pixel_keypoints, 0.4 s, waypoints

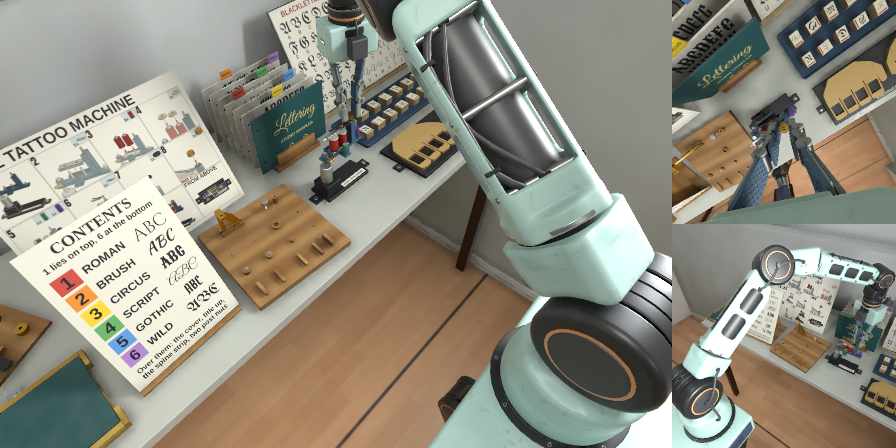R 28 -238 859, 5 65 76, 90 -36 24, 16. Base. Camera 682, -5 -65 -76

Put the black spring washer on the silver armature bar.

R511242499501329501524322498 B500500500
